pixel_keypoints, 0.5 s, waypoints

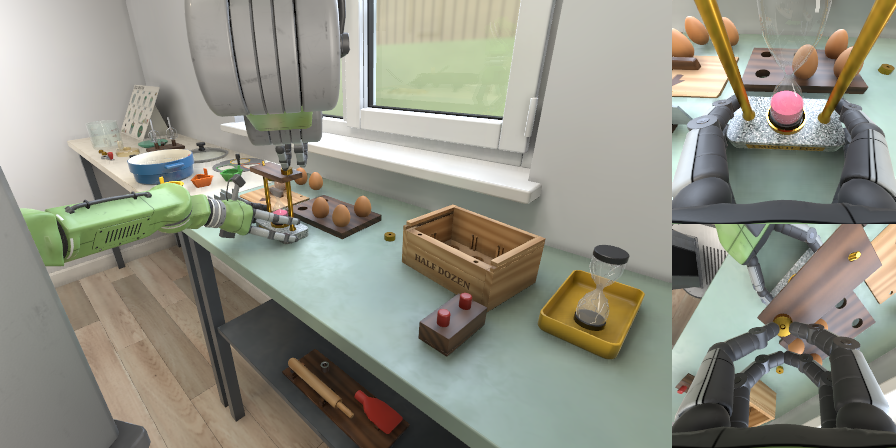R -90 -131 781, 4 90 43, 4 -43 90, 10, tips 18 -12 144, 18 13 144, -18 5 141, -18 -5 141. L -145 -7 872, 68 9 73, 68 28 -67, 102, tips 18 63 149, 18 -55 151, -18 -73 146, -18 79 144. Base. Camera 390, -4 -90 -43

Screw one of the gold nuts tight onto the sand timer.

R450325491454415497460410487t500494501i500503500m500512504r500489504 L395486500452504506427485494t500496501i500518501m500525506r500470508 B500500500
